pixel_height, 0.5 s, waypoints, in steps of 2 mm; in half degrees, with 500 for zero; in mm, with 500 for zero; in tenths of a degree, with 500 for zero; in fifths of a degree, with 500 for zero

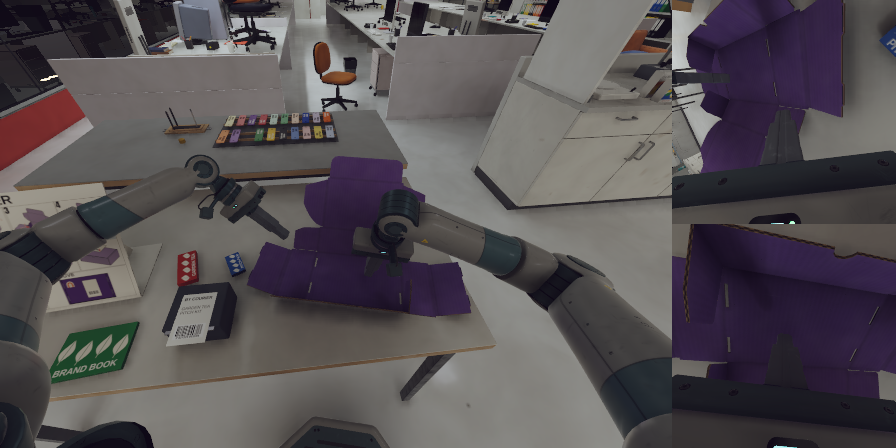R 90 560 387, -10 98 19, -99 -12 12, 0. L -150 519 485, 67 74 -9, -73 67 10, 0. Base. Head 7 44. Camera 1381, 0 70 71, 100 0 0

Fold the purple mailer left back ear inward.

R365269407502502486500 L280226430500500501500 B500500500
